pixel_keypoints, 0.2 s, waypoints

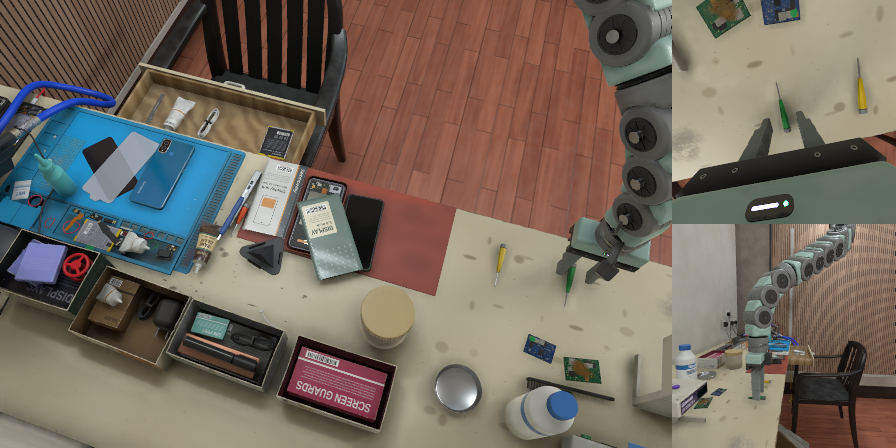R 444 87 936, 0 45 89, -94 -31 15, 42. Camera 966, 0 -45 -89

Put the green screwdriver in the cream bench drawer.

R767532506754579506720563505
